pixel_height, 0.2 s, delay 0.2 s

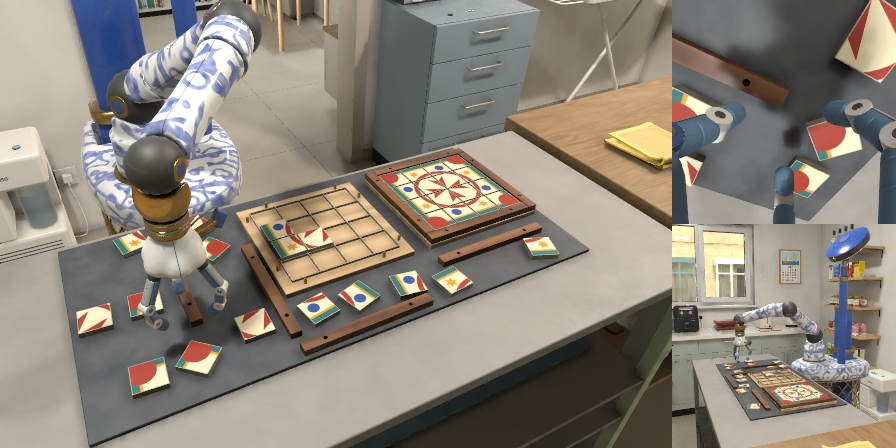R -224 612 591, -1 100 1, 41 1 -91, 69, tips 0 -42 146, 37 22 147, -37 21 147. Base. Camera 680, 1 61 79, 100 -1 0

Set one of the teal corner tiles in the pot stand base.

R146349060499502499501t500500500i500500500m500500500 B500500500
